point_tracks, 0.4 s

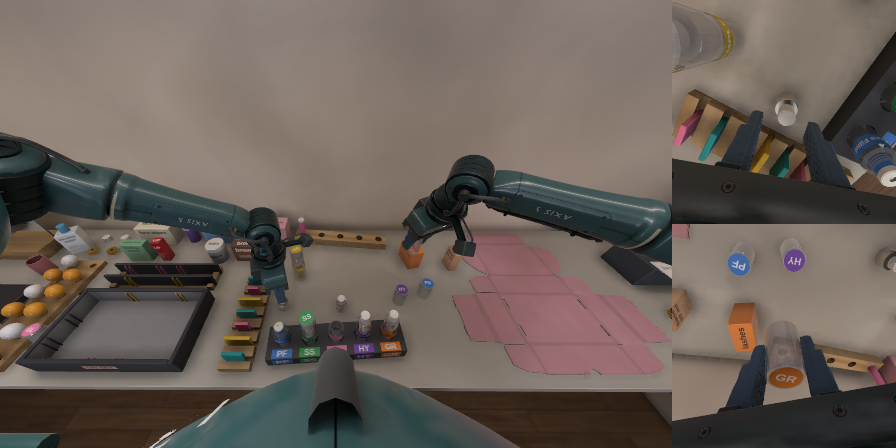R 186 41 530, -12 53 84, -91 28 -31, 33. L -140 164 557, -1 75 66, 31 63 -71, 42. Base. Head 0 41. Camera 1408, 0 -75 -66
0: (439.6, 211.1, 0.429)
1: (422.5, 236.9, 0.538)
2: (404.6, 243.6, 0.522)
10: (270.1, 257.5, 0.478)
11: (280.7, 299.6, 0.535)
12: (277.3, 278.7, 0.579)
base: (0.000, 0.000, 0.000)
head: (-0.001, 0.722)

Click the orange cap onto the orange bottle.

0: (436.9, 246.4, 0.363)
1: (412.6, 268.2, 0.471)
2: (396.5, 280.3, 0.449)
10: (270.3, 257.6, 0.478)
11: (280.8, 299.7, 0.535)
12: (277.5, 278.7, 0.579)
